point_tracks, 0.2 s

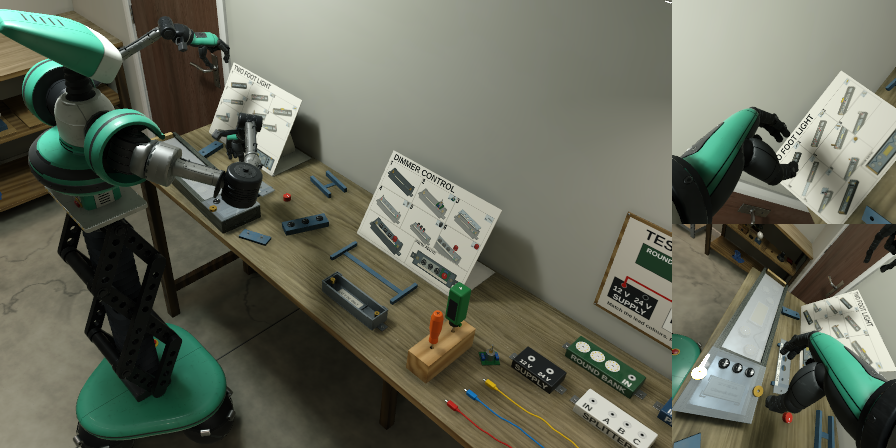R -322 -205 2106, -1 78 63, -48 -55 68, 70, tips 15 4 124, 24 89 126, 6 89 125, -10 41 65, -22 40 58. L -421 -579 2298, 23 58 78, -89 45 -7, 40, tips 15 -19 124, 23 -74 125, 6 -74 126, -10 -40 66, -22 -39 60. Base. Camera 2232, 2 -78 -62
0: (233.4, 128.5, 2.031)
1: (241.9, 167.2, 2.076)
2: (231.5, 153.9, 2.137)
3: (0.015, 0.004, 0.124)
4: (0.024, 0.089, 0.126)
5: (0.006, 0.089, 0.125)
6: (-0.010, 0.041, 0.065)
7: (-0.022, 0.040, 0.058)
10: (204.1, 33.8, 2.204)
11: (209.6, 64.6, 2.295)
12: (224.8, 57.3, 2.300)
13: (0.015, -0.019, 0.124)
14: (0.023, -0.074, 0.125)
15: (0.006, -0.074, 0.126)
16: (-0.010, -0.040, 0.066)
17: (-0.022, -0.039, 0.060)
base: (0.000, 0.000, 0.000)

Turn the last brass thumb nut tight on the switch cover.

0: (231.0, 123.9, 2.016)
1: (239.5, 163.0, 2.060)
2: (229.0, 149.7, 2.122)
5: (0.007, 0.089, 0.125)
6: (-0.010, 0.040, 0.065)
7: (-0.022, 0.040, 0.059)
10: (204.0, 33.8, 2.203)
11: (209.6, 64.6, 2.295)
12: (224.7, 57.3, 2.299)
14: (0.024, -0.074, 0.126)
17: (-0.021, -0.039, 0.060)
